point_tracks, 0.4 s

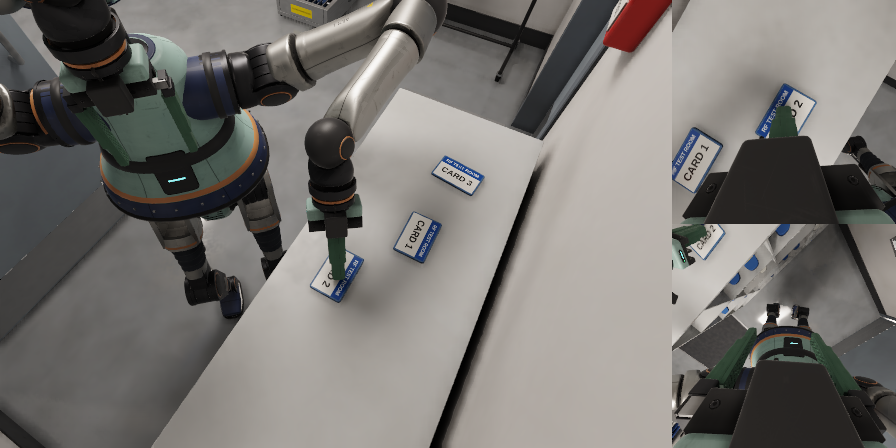R -242 -101 502, 0 49 87, -96 23 -14, 80. L 4 80 630, 6 83 55, -100 9 -4, 0. Camera 607, 0 -49 -87
0: (108.6, 72.9, 0.398)
1: (193.1, 140.3, 0.509)
2: (116.8, 155.6, 0.496)
10: (333.3, 210.3, 0.564)
11: (331.5, 271.1, 0.630)
12: (343.2, 270.0, 0.630)

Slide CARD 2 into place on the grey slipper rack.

0: (109.4, 73.0, 0.398)
1: (193.6, 140.5, 0.509)
2: (117.3, 155.7, 0.495)
10: (338.4, 187.8, 0.590)
11: (335.9, 247.2, 0.659)
12: (347.9, 246.1, 0.660)
